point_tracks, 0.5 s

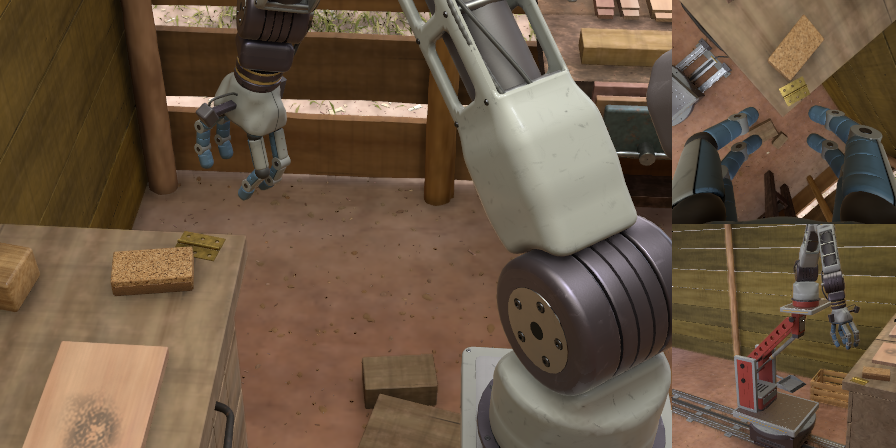R -133 -73 1470, -23 72 65, -72 -58 38, 55, tips 18 -36 147, 18 36 147, -18 36 147, -18 -36 147. Base. Camera 1919, -1 -75 -66
0: (251.7, 96.8, 1.392)
1: (254.8, 184.4, 1.456)
2: (216.1, 153.0, 1.484)
3: (0.018, -0.036, 0.147)
4: (0.018, 0.036, 0.147)
5: (-0.018, 0.036, 0.147)
6: (-0.018, -0.036, 0.147)
base: (0.000, 0.000, 0.000)

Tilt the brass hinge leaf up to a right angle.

0: (196.1, 104.1, 1.433)
1: (220.8, 188.6, 1.492)
2: (171.7, 173.6, 1.513)
